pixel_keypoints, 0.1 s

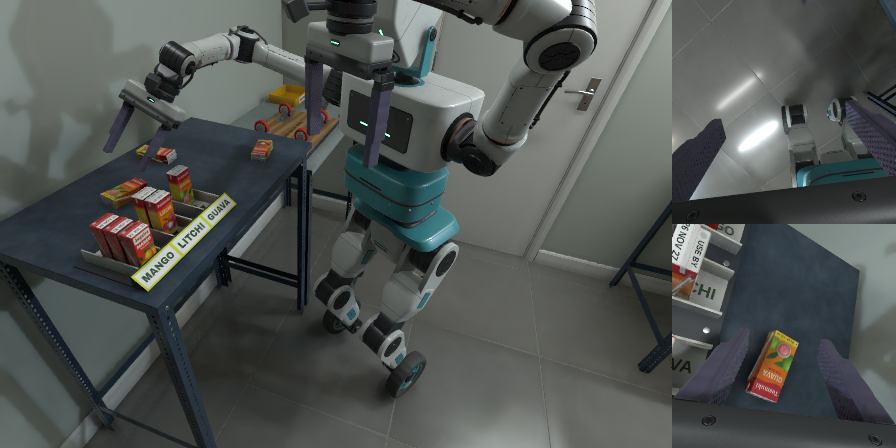R -498 -158 873, -54 83 15, -84 -52 -13, 73. L 7 -134 602, -7 79 61, -66 -49 57, 128. Base. Camera 573, 6 -79 -61

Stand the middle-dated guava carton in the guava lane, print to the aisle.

R309335532304414511274388536 L509262500475354500535403500 B500500500
